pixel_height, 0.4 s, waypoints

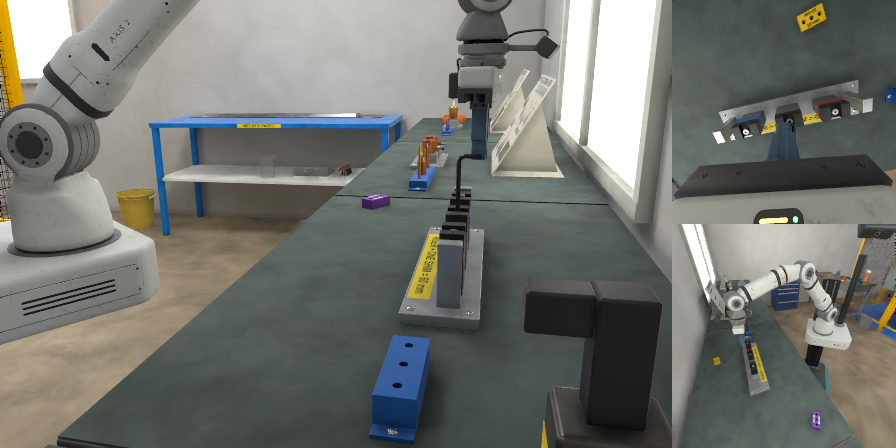R 208 133 853, 0 100 0, -39 0 -92, 0. Base. Camera 323, -1 27 96, 100 2 0

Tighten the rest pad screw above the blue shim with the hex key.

R471138209503508505526 B500500500
